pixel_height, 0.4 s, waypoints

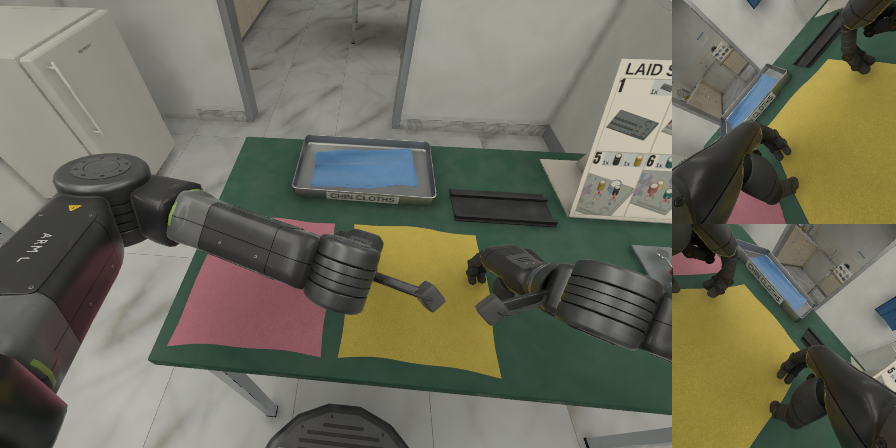R 250 488 241, 5 100 3, -13 -3 99, 32, tips 15 23 125, 24 71 125, 6 70 125, -10 40 66, -21 39 60. L 42 488 269, -5 100 4, -32 2 -95, 32, tips 15 -23 125, 23 -71 126, 6 -70 125, -10 -40 66, -21 -39 60. Base. Head 6 49. Camera 517, 0 78 62, 100 1 0

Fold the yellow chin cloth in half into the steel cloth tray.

R478293014499500500501t500500500i500500500m500500500r500500500l500500500 L360280013500500500501t500500500i500500500m500500500r500500500l500500500 B500500500 E501500
